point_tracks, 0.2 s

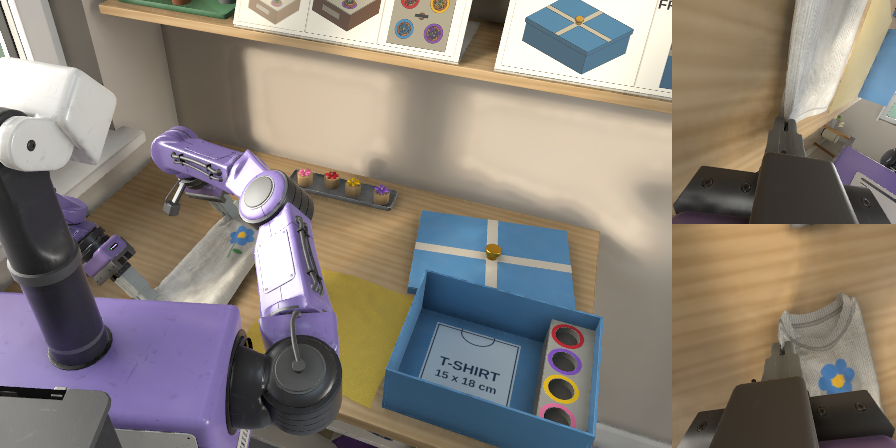R -232 -28 1305, 35 54 77, 86 14 -49, 4. L -349 135 1112, 67 71 21, 62 -39 -68, 3. Base. Camera 841, 1 -77 -64
0: (199.7, 176.9, 1.213)
1: (224.1, 209.2, 1.311)
2: (232.6, 210.7, 1.299)
10: (97.7, 250.4, 1.087)
11: (149.0, 294.0, 1.104)
12: (143.9, 297.9, 1.120)
base: (0.000, 0.000, 0.000)

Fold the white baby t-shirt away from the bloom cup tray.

0: (199.6, 176.9, 1.213)
1: (221.4, 208.8, 1.315)
2: (235.3, 211.1, 1.296)
10: (97.4, 250.2, 1.088)
11: (150.5, 292.3, 1.099)
12: (142.2, 298.8, 1.125)
base: (0.000, 0.000, -0.001)
